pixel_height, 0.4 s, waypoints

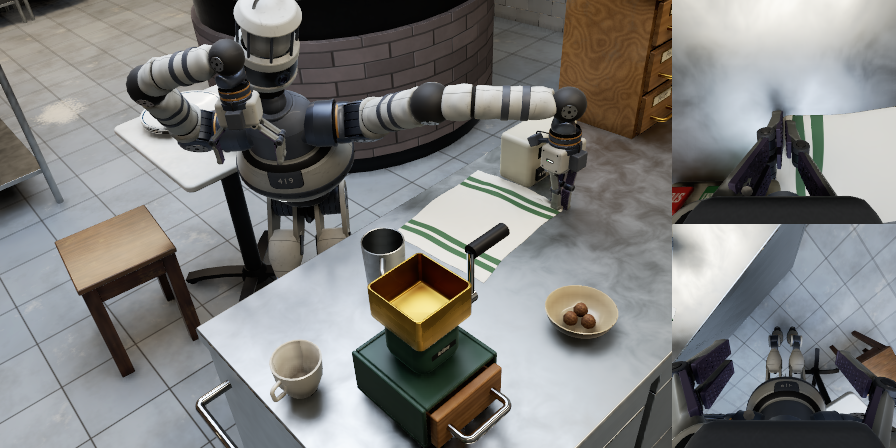R -264 673 1154, 0 100 0, -99 0 11, 120. L 382 843 1134, 0 100 -1, -80 -1 -59, 2. Camera 861, -7 60 80, 99 12 0

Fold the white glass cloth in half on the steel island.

R251160188 L556202016500500500501
